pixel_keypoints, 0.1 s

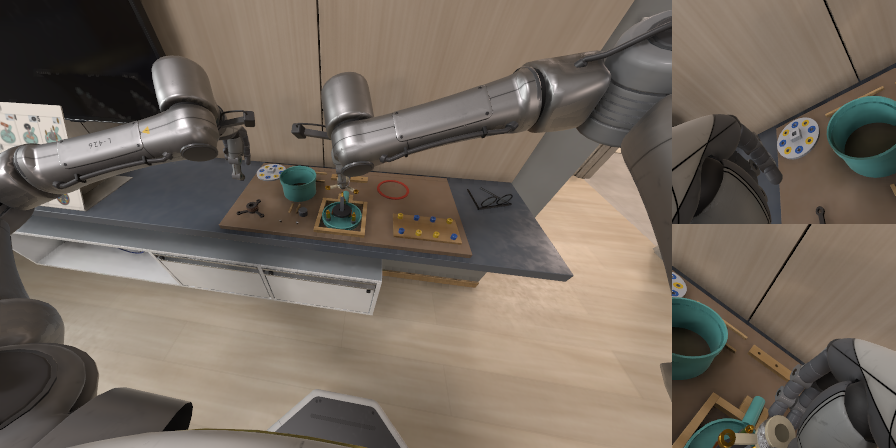R 19 -116 573, 0 70 71, 16 -70 69, 23, tips 15 31 134, 26 70 135, 7 69 136, -12 47 60. L -231 -139 573, -1 70 71, 10 71 -70, 36, tips 13 -14 126, 16 -87 128, 7 -47 80, -11 -43 71. Base. Head 9 45. Camera 480, 0 -70 -71

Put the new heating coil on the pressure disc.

R507370515504441522506432504t501514497i498495498m500493498r500500500 L394346500407428495411408505t500500500i500500500m500500500r500500500 B500500500
